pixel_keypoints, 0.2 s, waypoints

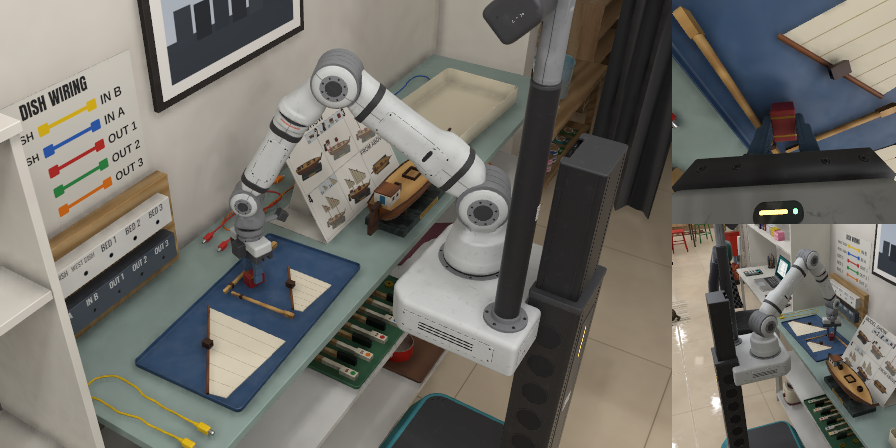R -200 123 1866, 0 81 58, 63 45 -63, 29. Base. Camera 1224, 0 -81 -58

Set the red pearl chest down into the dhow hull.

R416500493415554492423566496 B500500500
